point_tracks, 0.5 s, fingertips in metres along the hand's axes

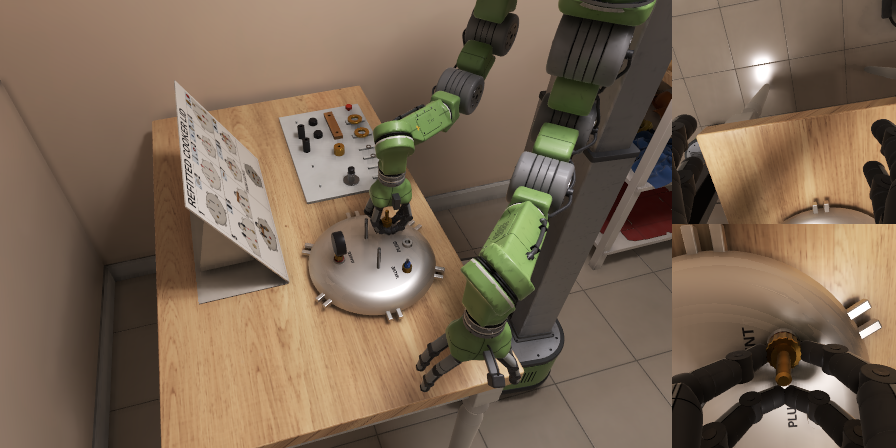R 127 4 1238, 3 70 72, 98 -17 12, 19, tips 17 -17 146, 18 18 146, -18 6 142, -18 -5 142. L 219 246 856, 3 69 72, -100 7 -3, 126, tips 18 74 147, 18 -74 147, -18 -74 147, -18 74 147. Base. Camera 1730, -3 -70 -72
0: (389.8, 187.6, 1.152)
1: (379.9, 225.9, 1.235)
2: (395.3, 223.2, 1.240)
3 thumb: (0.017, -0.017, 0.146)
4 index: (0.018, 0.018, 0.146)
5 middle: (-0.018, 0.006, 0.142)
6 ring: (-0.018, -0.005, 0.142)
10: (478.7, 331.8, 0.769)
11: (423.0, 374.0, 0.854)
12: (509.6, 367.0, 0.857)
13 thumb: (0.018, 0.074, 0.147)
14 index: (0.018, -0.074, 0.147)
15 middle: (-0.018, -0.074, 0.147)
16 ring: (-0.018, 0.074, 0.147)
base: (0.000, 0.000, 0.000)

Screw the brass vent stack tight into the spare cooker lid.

0: (389.5, 176.4, 1.135)
1: (376.6, 216.4, 1.218)
2: (397.7, 212.9, 1.224)
3 thumb: (0.017, -0.025, 0.146)
4 index: (0.018, 0.024, 0.146)
5 middle: (-0.018, 0.017, 0.144)
6 ring: (-0.018, -0.018, 0.144)
10: (478.6, 331.8, 0.769)
11: (422.9, 374.0, 0.854)
12: (509.6, 366.9, 0.857)
